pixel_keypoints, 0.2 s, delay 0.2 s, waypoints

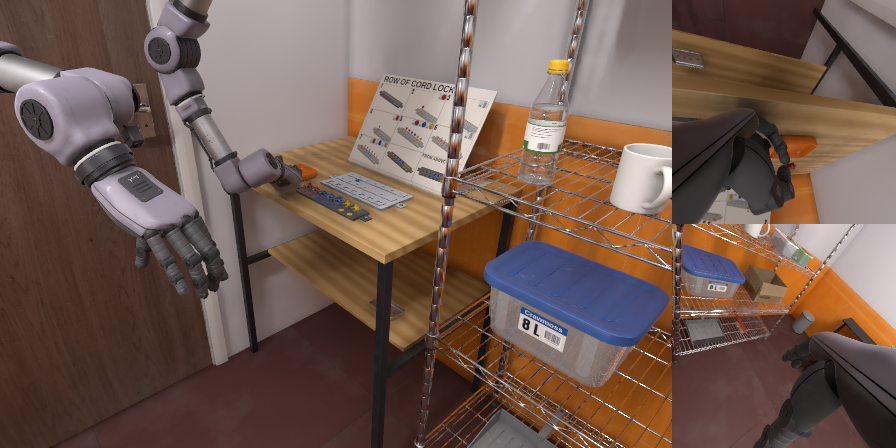R -204 57 560, 1 89 45, 94 15 -32, 96, tips 15 -12 123, 26 105 124, 5 106 125, -16 106 122, -40 102 103. L -148 -165 1218, 2 -60 80, -36 -75 -56, 0, tips 15 -37 109, 21 -53 110, 5 -44 68, -12 -41 60, -27 -39 54. Base. Camera 1273, -1 -89 -45

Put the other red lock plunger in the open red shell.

R323436499307552500380577500t500500500i500500500 L443445498447407498451415497t501496498i500504498m500500501r500501500l500500500 B500500500
